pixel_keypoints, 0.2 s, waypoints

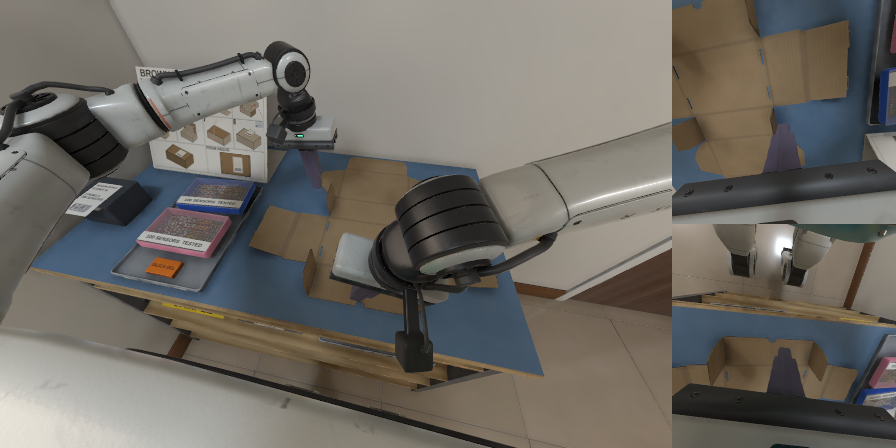R 38 121 393, -17 46 87, -96 -28 -4, 0. L -49 -107 574, 12 56 82, -98 -8 20, 0. Base. Head 12 50. Camera 479, 0 -64 -77

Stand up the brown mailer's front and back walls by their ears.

R512585518502606519491601518 L478367566483424559490425560 B500500500
